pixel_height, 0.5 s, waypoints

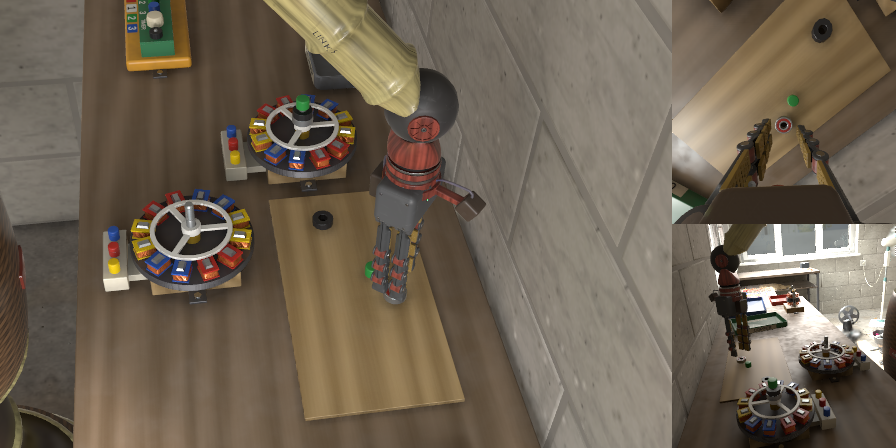R 120 926 815, 0 100 1, 50 -1 87, 40. Camera 984, 3 72 70, 100 -4 0

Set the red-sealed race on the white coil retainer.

R396283031500500500484
